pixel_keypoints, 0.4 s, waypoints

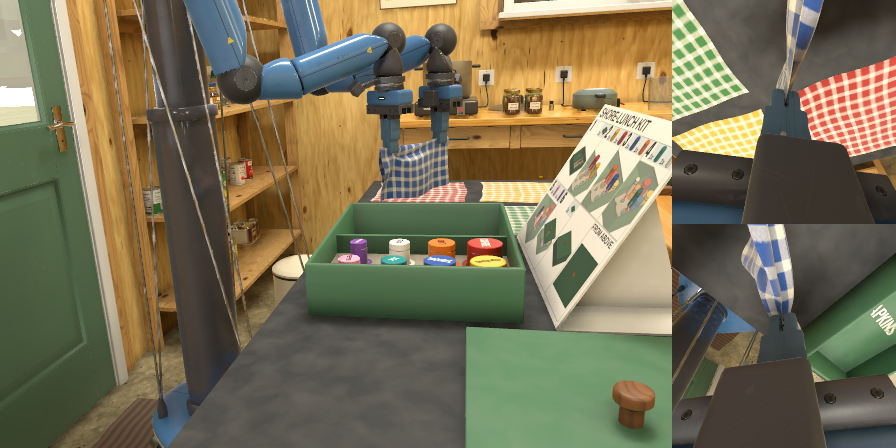R 121 -169 1242, 5 96 27, 68 16 -71, 2. L 250 -207 1355, 4 96 27, -68 -17 71, 2. Base. Camera 357, -5 -96 -27

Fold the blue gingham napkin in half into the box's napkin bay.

R548294511546376514553378508 L611287488606364492615366485 B500500500
